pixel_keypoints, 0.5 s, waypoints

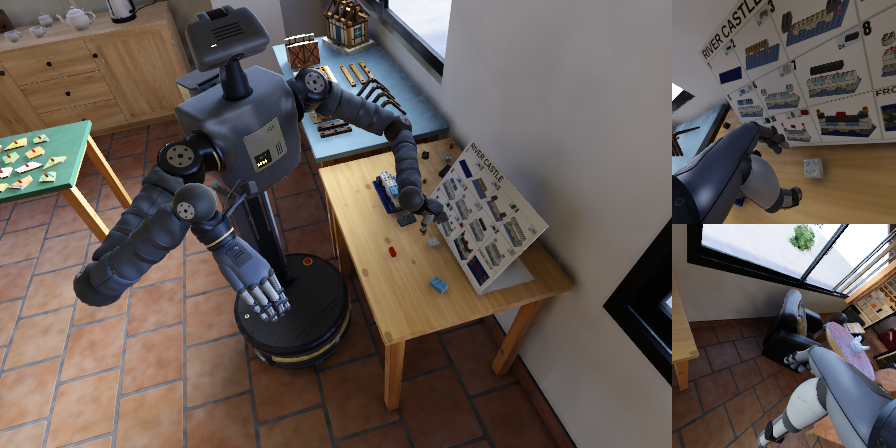R -144 134 789, 8 68 73, 74 45 -50, 96, tips 15 -12 123, 21 106 124, 4 106 125, -13 107 122, -28 104 102. L 314 7 1309, 8 67 74, -70 57 -44, 57, tips 15 -11 124, 24 -83 125, 6 -83 125, -10 -40 66, -21 -39 60. Base. Camera 1075, -8 -68 -73

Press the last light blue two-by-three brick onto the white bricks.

R413543500410576500447622500 L607538411593586416613563418t500500500i500500500m500500500l500500500 B500500500
